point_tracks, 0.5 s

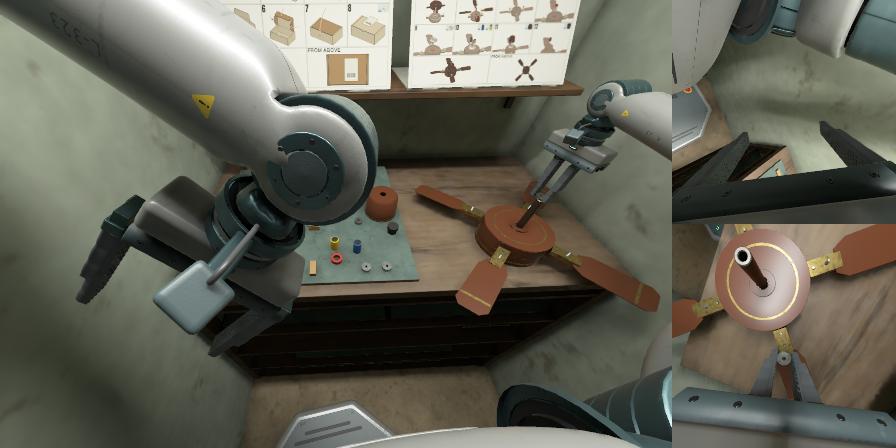R 589 -84 700, 0 69 72, -33 -68 65, 24. L -190 104 269, -70 57 43, -71 -58 -39, 128. Base. Camera 556, 0 -68 -73
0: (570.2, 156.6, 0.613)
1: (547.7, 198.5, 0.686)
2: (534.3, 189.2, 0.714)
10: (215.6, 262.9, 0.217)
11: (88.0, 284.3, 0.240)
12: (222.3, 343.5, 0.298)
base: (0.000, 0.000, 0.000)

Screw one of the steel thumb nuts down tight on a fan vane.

0: (569.0, 158.2, 0.616)
1: (543.1, 197.0, 0.697)
2: (537.0, 192.8, 0.710)
10: (215.4, 263.2, 0.217)
11: (87.6, 284.7, 0.240)
12: (222.1, 343.8, 0.297)
